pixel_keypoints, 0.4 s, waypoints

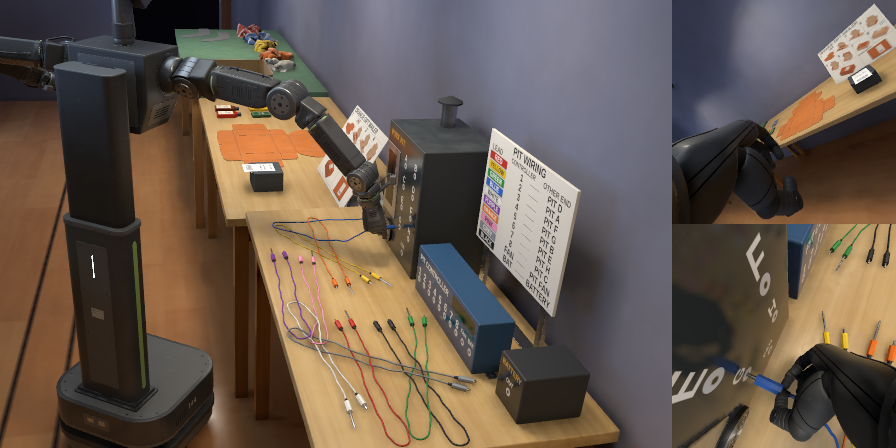R 139 13 2119, 24 31 92, 12 93 -35, 1, tips 14 29 90, 15 48 92, 6 38 53, -8 34 48, -18 34 43. L -905 -420 2569, 20 76 62, -71 55 -45, 13, tips 14 -21 91, 14 -58 91, 5 -37 62, -9 -34 56, -18 -33 50. Base. Camera 994, 5 -91 -42

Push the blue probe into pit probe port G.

R540475505548503500549508501t502515492i503484490m500500500r500501499l500500500 L230276500239326499249317501t500500500i500500500m500500500r500500499l500501499 B500500500
